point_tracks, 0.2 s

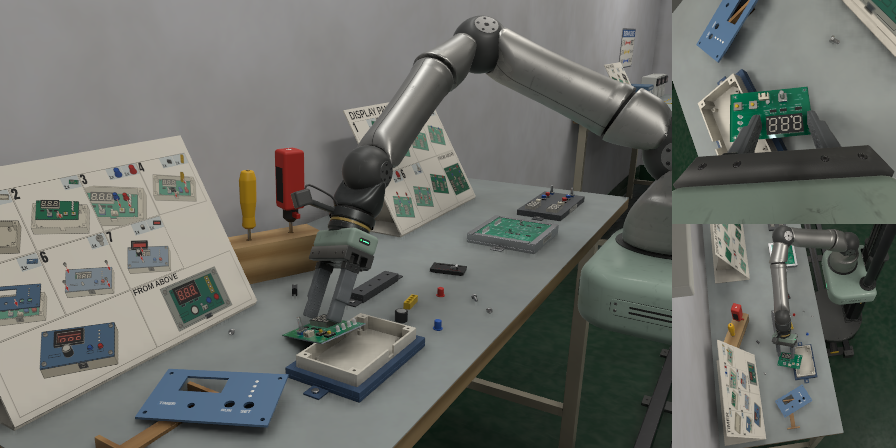R -18 127 934, -30 93 -22, -49 5 87, 62. Base. Camera 422, 0 -96 -28
0: (346.5, 233.2, 0.960)
1: (336.1, 312.6, 0.898)
2: (309.5, 308.6, 0.969)
base: (0.000, 0.000, 0.000)

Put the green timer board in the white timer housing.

0: (347.0, 234.2, 0.959)
1: (336.5, 313.7, 0.898)
2: (309.9, 309.6, 0.969)
